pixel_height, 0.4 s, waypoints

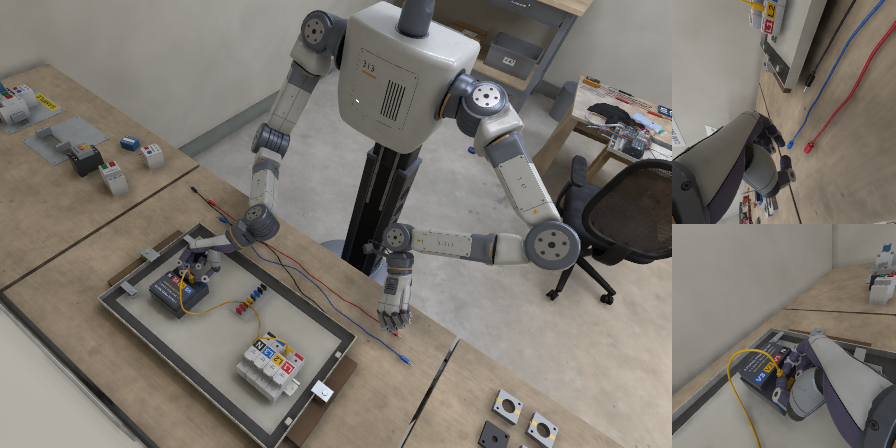R -233 879 519, -28 62 -73, -95 -6 31, 0, tips 20 36 106, 19 55 109, 6 45 62, -10 43 56, -22 42 51. L 286 894 443, 50 79 -37, 59 1 81, 6, tips 18 -32 106, 18 -62 108, 6 -43 74, -10 -40 66, -21 -39 60. Base. Camera 942, 11 76 64, 99 -14 0

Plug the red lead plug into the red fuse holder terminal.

R190280064501500499500t500503498i500497498m500499501r500499500l501500500 L398325046500500500501t500500500i500500500m500500500r500500500l500500500 B500501500
